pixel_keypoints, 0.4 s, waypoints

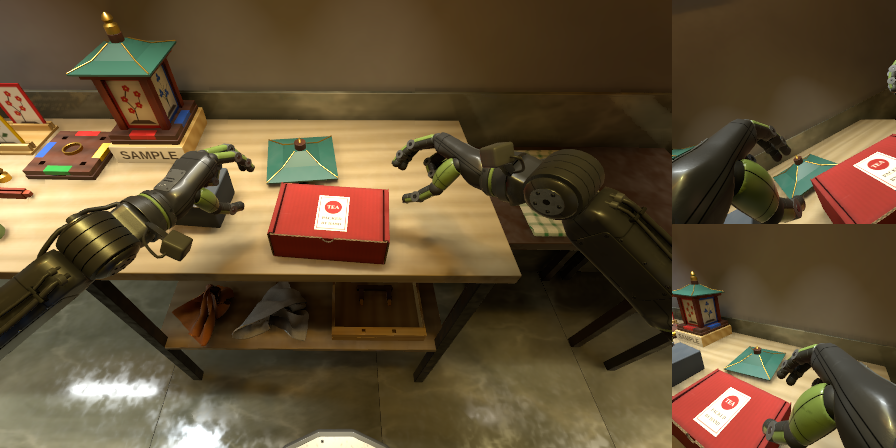R 117 -74 548, -65 36 67, -10 -91 40, 51, tips 15 14 125, 24 80 125, 6 79 125, -10 41 66, -21 39 59. L -161 -65 557, 46 5 89, -17 98 3, 51, tips 15 -13 124, 24 -79 125, 6 -79 125, -10 -41 66, -22 -39 59. Base. Head 0 50. Camera 539, 0 -64 -77

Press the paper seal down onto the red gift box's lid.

R639373500575459498568402502t500500500i501500501m500500500r500501499l500500500 L338420497399469497405412497t500500500i500500500m500500500r500500500l501500500 B500500500
